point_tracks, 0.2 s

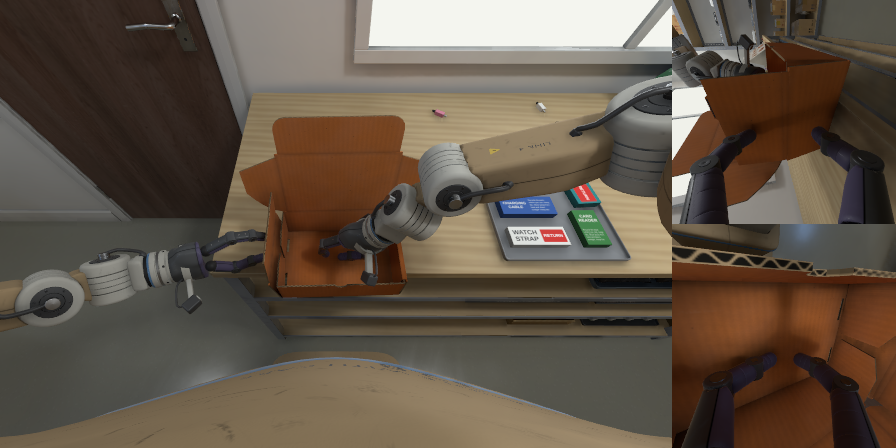R -1 65 613, -47 35 81, -88 -24 -40, 19, tips 0 -16 144, 0 19 147. L -146 46 551, 92 -18 35, -21 54 81, 64, tips 0 40 146, 0 -40 147. Base. Head 0 58. Camera 1400, 0 -52 -85
0: (365.9, 236.1, 0.516)
1: (342.5, 255.6, 0.621)
2: (326.2, 252.0, 0.606)
3: (0.000, -0.016, 0.144)
4: (0.000, 0.019, 0.147)
10: (188.1, 261.9, 0.508)
11: (258.0, 257.5, 0.585)
12: (257.6, 236.2, 0.516)
13: (0.000, 0.040, 0.146)
14: (0.000, -0.040, 0.147)
base: (0.000, 0.000, 0.000)
head: (0.001, 1.019)

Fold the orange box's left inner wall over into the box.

0: (366.2, 239.3, 0.524)
1: (348.4, 259.2, 0.635)
2: (321.4, 253.4, 0.609)
3: (0.000, -0.043, 0.150)
10: (196.7, 258.5, 0.514)
11: (265.1, 254.1, 0.590)
12: (265.4, 233.5, 0.519)
14: (0.000, -0.041, 0.147)
